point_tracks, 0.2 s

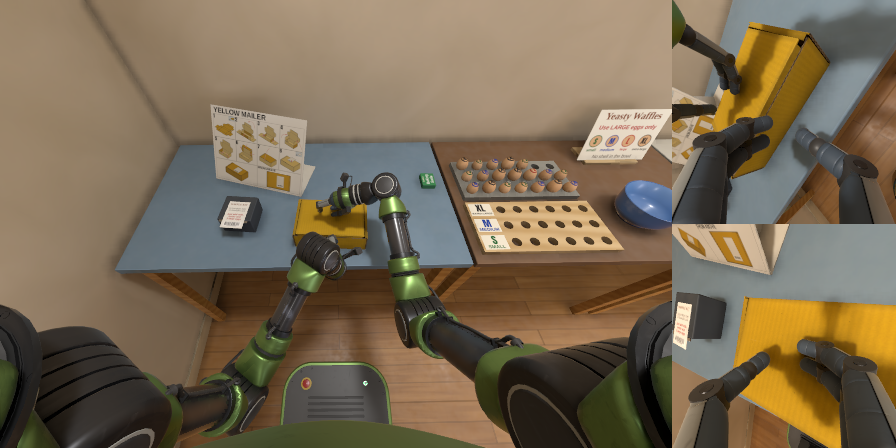R -28 -47 838, -48 24 85, 88 5 48, 31, tips 0 -24 146, 12 23 146, -12 25 148. L -4 79 777, 4 -21 98, 37 91 18, 26, tips 0 21 144, 12 -20 146, -12 -23 146. Base. Camera 1592, 0 -57 -82
0: (344.7, 197.5, 0.736)
1: (319.9, 208.5, 0.825)
2: (333.3, 209.7, 0.850)
3: (0.000, -0.024, 0.146)
4: (0.012, 0.023, 0.146)
5: (-0.012, 0.025, 0.148)
10: (331.7, 262.3, 0.660)
11: (336.4, 254.7, 0.782)
12: (331.0, 241.7, 0.773)
13: (0.000, 0.021, 0.144)
14: (0.012, -0.020, 0.146)
15: (-0.012, -0.023, 0.146)
base: (0.000, 0.000, 0.000)

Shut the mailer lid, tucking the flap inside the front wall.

0: (344.4, 200.9, 0.747)
1: (319.7, 211.5, 0.836)
2: (333.1, 212.6, 0.861)
3: (0.000, -0.023, 0.145)
4: (0.012, 0.022, 0.146)
5: (-0.012, 0.028, 0.148)
10: (321.5, 267.5, 0.644)
11: (327.9, 258.8, 0.766)
12: (322.3, 244.9, 0.756)
13: (0.000, 0.024, 0.146)
14: (0.012, -0.022, 0.147)
15: (-0.012, -0.022, 0.147)
